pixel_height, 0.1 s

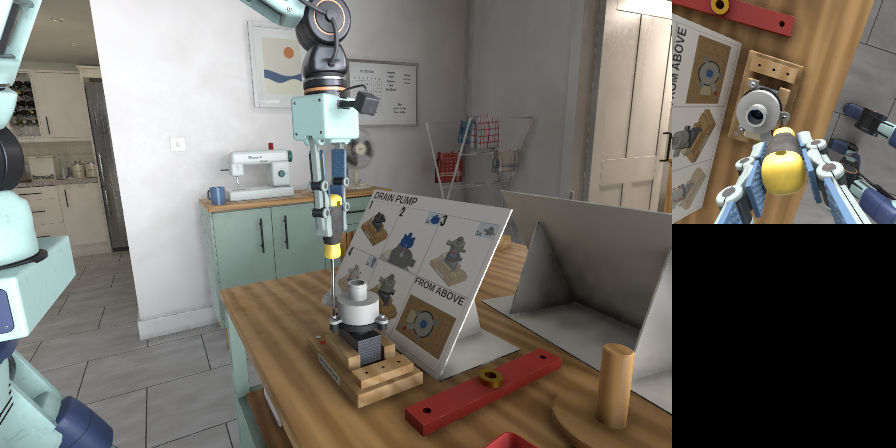R -12 108 572, 0 100 0, -53 0 -85, 31. Base. Camera 374, -1 20 98, 100 4 0

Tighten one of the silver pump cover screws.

R330219265500561500491 B500500500
